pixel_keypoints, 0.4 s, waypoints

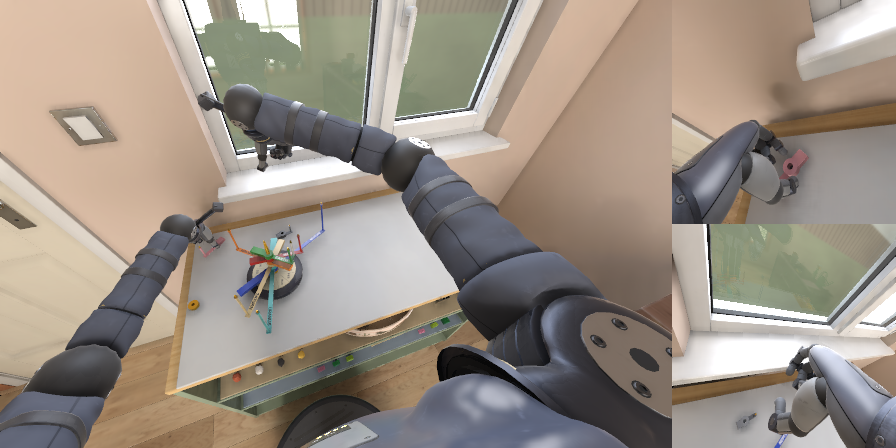R -181 -166 620, -19 62 76, 31 -69 65, 21, tips 17 22 107, 17 73 107, 7 44 74, -10 41 66, -21 39 60. L -417 57 762, 14 57 81, 69 54 -49, 20, tips 15 -22 124, 15 -71 126, 7 -43 74, -10 -40 66, -21 -39 60. Base. Head -26 46. Camera 624, 0 -70 -72

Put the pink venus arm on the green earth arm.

R433347500429416496439403504t500500500i500500500m500500500r500500500l500500500 L356498518382534512376522519t500500500i500500500m500500499r500500500l500500499 B500500500 E499500
